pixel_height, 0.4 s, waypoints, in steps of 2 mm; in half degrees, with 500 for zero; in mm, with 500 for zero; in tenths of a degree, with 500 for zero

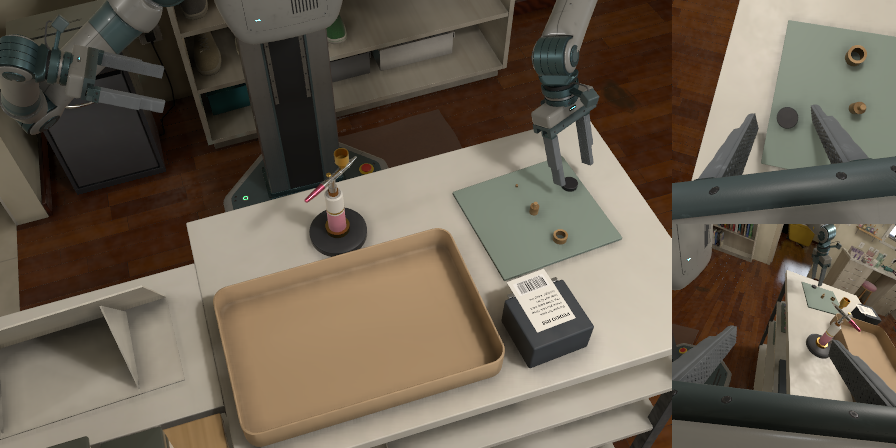R -433 1034 1139, 90 44 9, 20 -22 -95, 128. L 392 1252 1062, 22 93 -29, -79 -1 -62, 74. Base. Camera 2189, -6 80 60, 100 8 0

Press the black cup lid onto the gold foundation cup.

R156087578 L571172464 B500500500
